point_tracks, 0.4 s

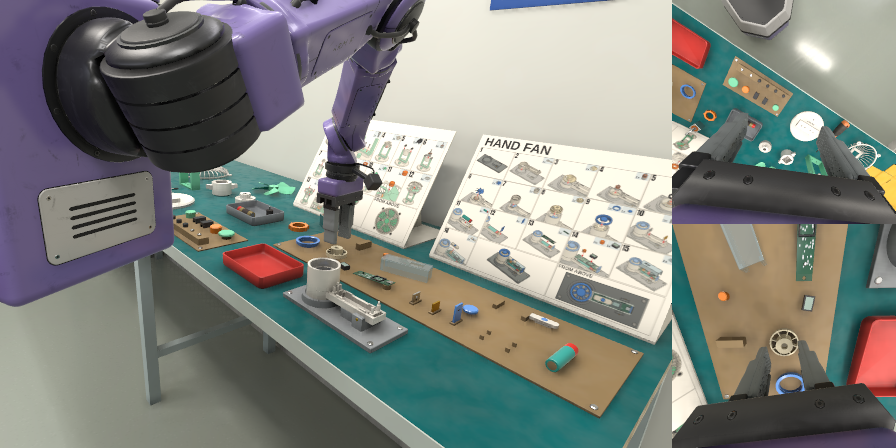R 4 22 888, -6 95 31, -61 21 -77, 39. L -406 -313 917, -6 95 31, -90 -19 38, 94. Base. Camera 342, 6 -95 -31
0: (340.5, 177.6, 0.851)
1: (344.9, 230.5, 0.911)
2: (328.0, 236.8, 0.866)
10: (144.2, 18.6, 0.880)
11: (129.5, 77.8, 0.939)
12: (168.0, 80.7, 0.895)
base: (0.000, 0.000, 0.000)

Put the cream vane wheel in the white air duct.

0: (340.7, 180.5, 0.853)
1: (345.8, 233.5, 0.911)
2: (327.3, 239.3, 0.868)
